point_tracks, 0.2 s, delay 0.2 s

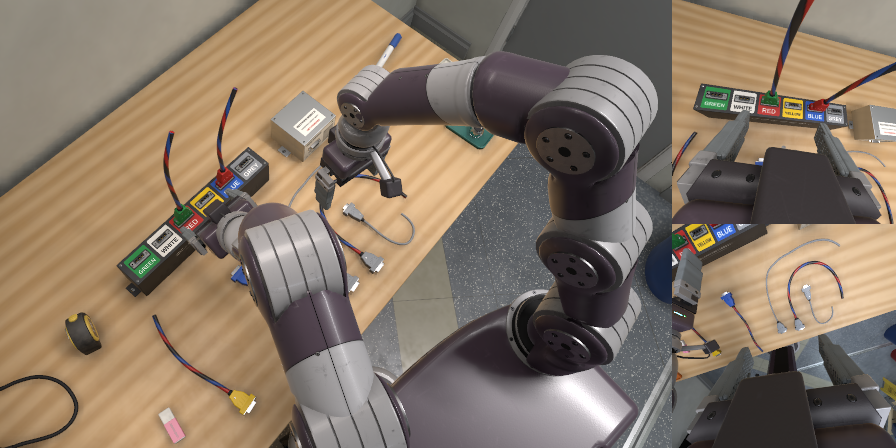R 20 -68 869, -10 40 91, 76 -56 33, 94. L -225 -16 953, -52 -22 83, 70 -66 26, 94. Camera 1065, 10 -40 -91
0: (357.2, 142.0, 0.760)
1: (320.3, 200.4, 0.850)
2: (372.9, 163.3, 0.888)
10: (233.6, 229.3, 0.853)
11: (233.6, 193.5, 0.968)
12: (185.2, 235.4, 0.938)

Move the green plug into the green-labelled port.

0: (357.2, 142.1, 0.759)
1: (320.3, 200.5, 0.850)
2: (372.9, 163.3, 0.887)
10: (243.0, 244.2, 0.900)
11: (227.4, 202.4, 1.000)
12: (182.4, 244.4, 0.958)
